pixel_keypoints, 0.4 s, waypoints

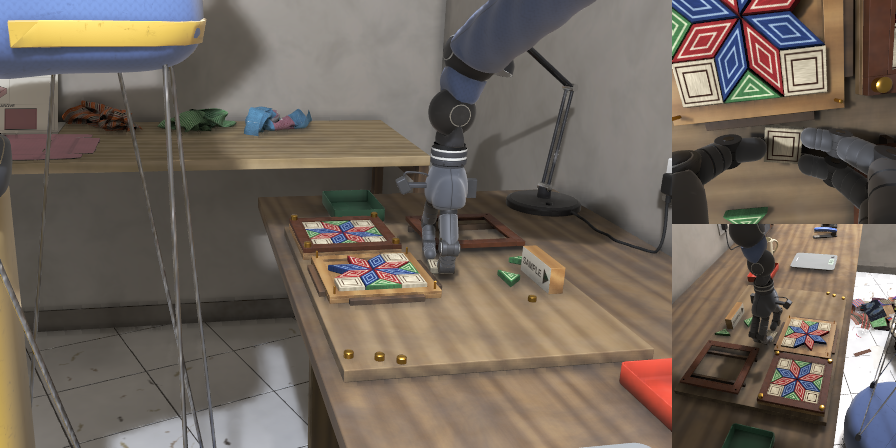R 180 70 1334, -3 95 30, -2 -30 95, 33, tips 0 -30 158, 15 26 160, -15 26 160. Camera 497, 3 -95 -30

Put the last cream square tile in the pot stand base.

R594436492595542500583532486t500505498i500496499m500496499
